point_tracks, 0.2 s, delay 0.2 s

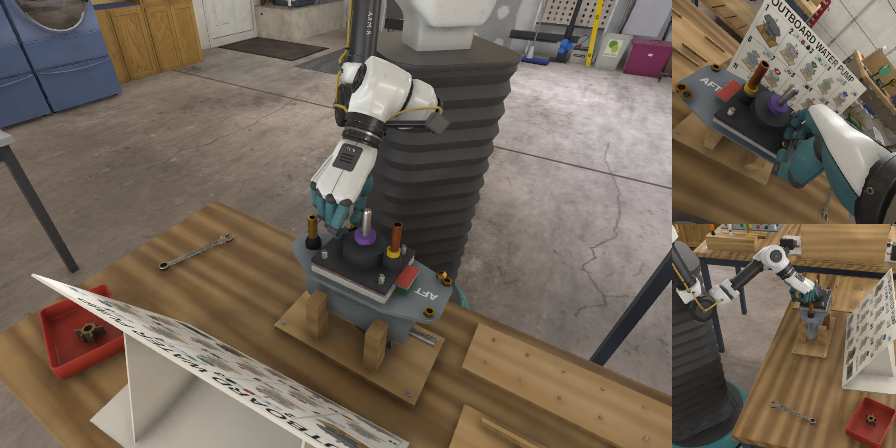R 19 11 592, -2 79 61, -52 51 -68, 8, tips 17 31 106, 18 63 108, 6 43 72, -10 40 64, -21 39 58. Base. Camera 562, 1 -79 -61
0: (349.9, 162.8, 0.519)
1: (351.0, 225.6, 0.601)
2: (342.4, 234.7, 0.582)
3: (0.017, 0.031, 0.106)
4: (0.018, 0.063, 0.108)
5: (0.006, 0.043, 0.072)
6: (-0.010, 0.040, 0.064)
7: (-0.021, 0.039, 0.058)
base: (0.000, 0.000, 0.000)

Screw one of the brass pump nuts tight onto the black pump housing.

0: (350.1, 162.6, 0.518)
1: (351.5, 225.6, 0.600)
2: (343.5, 234.9, 0.581)
3: (0.018, 0.032, 0.106)
4: (0.018, 0.064, 0.108)
5: (0.006, 0.043, 0.074)
6: (-0.010, 0.040, 0.066)
7: (-0.022, 0.039, 0.059)
